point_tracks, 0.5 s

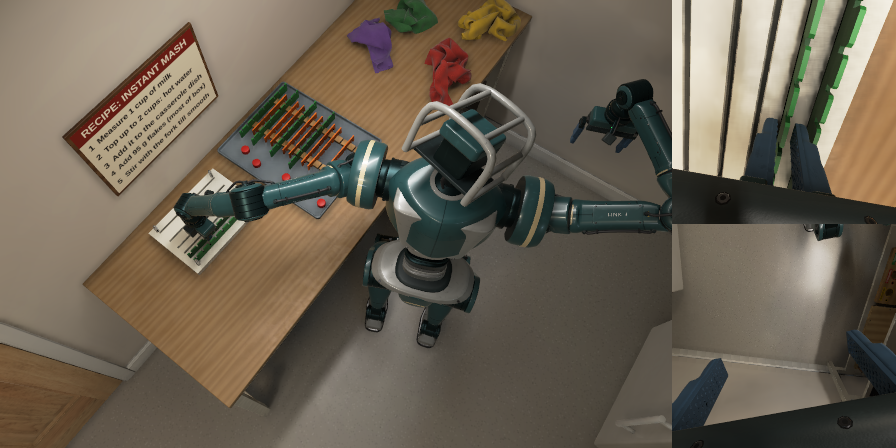R 710 -221 1405, 3 40 91, -96 -24 14, 110. L -420 34 1667, 3 41 91, 79 55 -27, 14. Base. Camera 2379, -3 -40 -91
0: (616.0, 115.8, 1.295)
1: (620.2, 147.1, 1.396)
2: (571.0, 136.8, 1.414)
10: (194.9, 218.1, 1.557)
11: (208.9, 236.6, 1.662)
12: (201.4, 230.7, 1.671)
base: (0.000, 0.000, 0.000)

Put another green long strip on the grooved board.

0: (616.1, 115.7, 1.295)
1: (620.3, 147.0, 1.396)
2: (571.1, 136.7, 1.414)
10: (213.0, 192.7, 1.544)
11: (226.3, 213.2, 1.648)
12: (217.9, 206.9, 1.659)
